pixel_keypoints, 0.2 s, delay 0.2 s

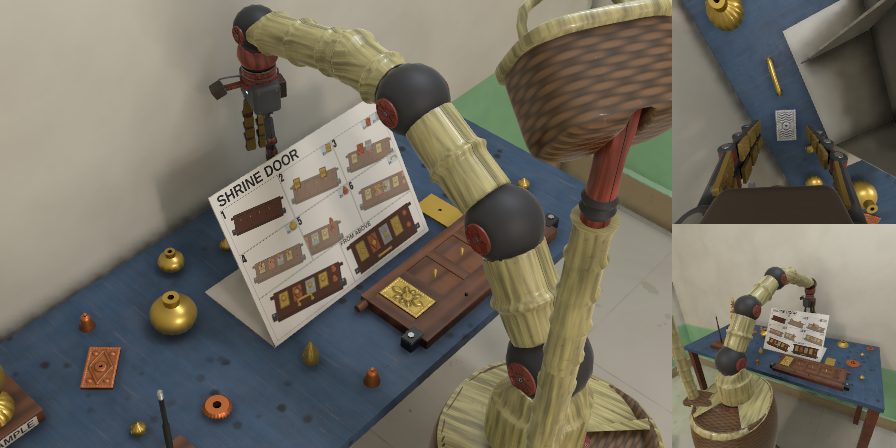R -139 -139 1999, 0 74 67, 38 62 -68, 72. Base. Camera 1422, 1 -73 -69

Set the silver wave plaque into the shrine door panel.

R409366514406418513421460514
